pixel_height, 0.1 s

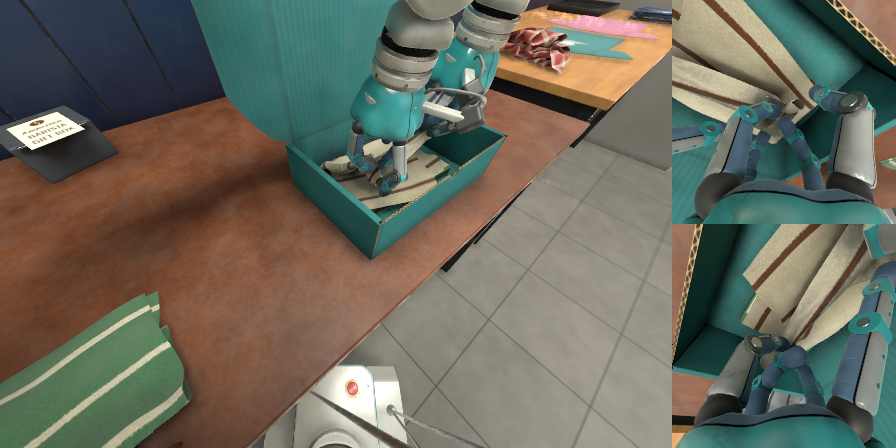R 160 203 359, -10 99 12, -47 -15 87, 1, tips 0 -1 119, 96 0 109, 0 13 123, 16 0 92. L 51 214 273, -10 99 10, 41 13 -90, 61, tips 0 43 123, 13 0 123, 0 -32 123, 0 0 117. Base. Head 0 52. Camera 286, 0 79 61, 100 0 0

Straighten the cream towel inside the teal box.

R434138075494500495499t500504497i501500499m500493496r500500500 L372174065496501497501t500499500i492500496m500500500r505500497 B500500500
